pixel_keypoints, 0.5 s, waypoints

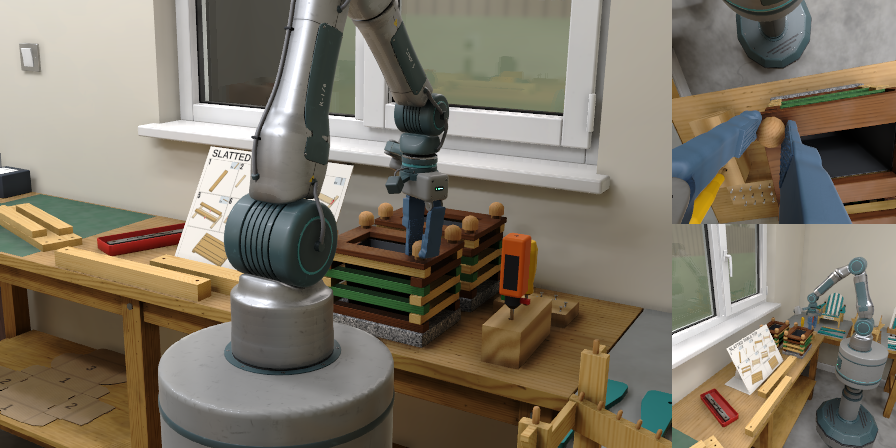R 146 45 1583, -2 97 26, -52 -23 82, 29. Base. Camera 647, 0 -96 -27

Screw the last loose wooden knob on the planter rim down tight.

R590440499582538502592531496 B500500500
